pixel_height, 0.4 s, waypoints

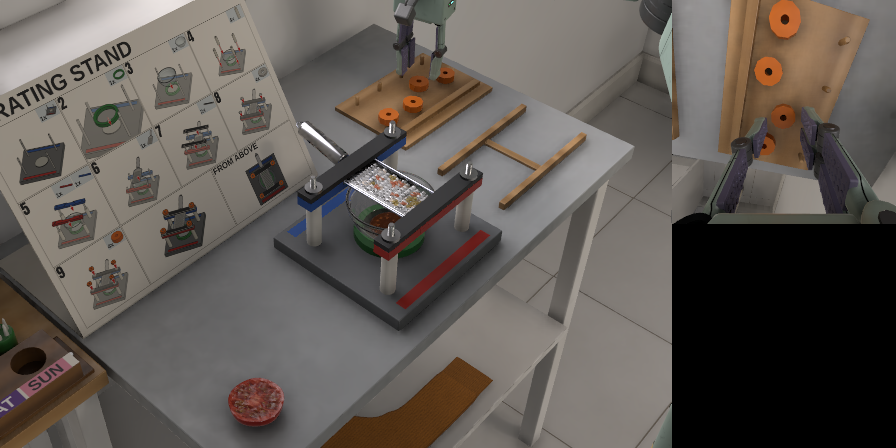R 139 826 1260, 0 100 0, -87 0 49, 39. Base. Camera 882, 0 68 73, 100 0 0

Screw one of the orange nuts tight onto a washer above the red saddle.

R419077030 B500500500
